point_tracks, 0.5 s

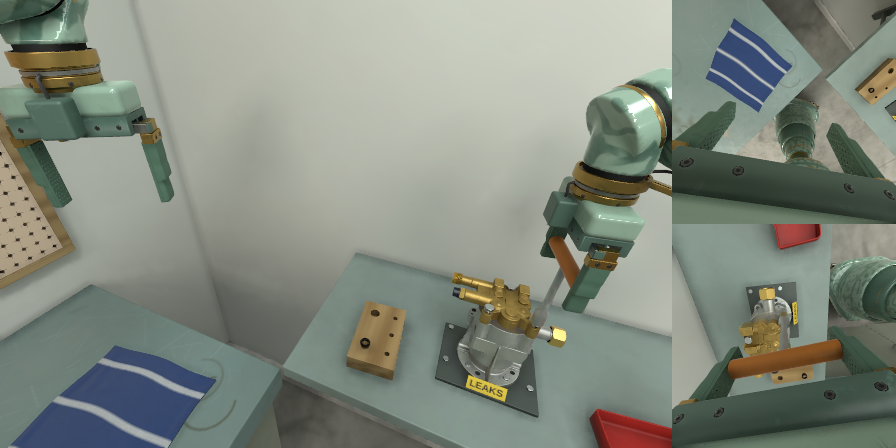R 310 68 433, 0 85 53, -29 51 -81, 104. L -269 -38 379, 0 84 54, 99 -6 9, 110. Base. Camera 1411, 0 -84 -54
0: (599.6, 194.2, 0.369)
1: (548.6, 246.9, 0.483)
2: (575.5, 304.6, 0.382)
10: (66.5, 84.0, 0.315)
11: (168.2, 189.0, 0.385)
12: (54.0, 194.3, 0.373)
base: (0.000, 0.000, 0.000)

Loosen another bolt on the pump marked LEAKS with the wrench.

0: (600.4, 193.9, 0.368)
1: (517.6, 254.3, 0.466)
2: (612.1, 292.7, 0.399)
10: (66.4, 84.1, 0.315)
11: (168.1, 189.0, 0.385)
12: (53.9, 194.4, 0.373)
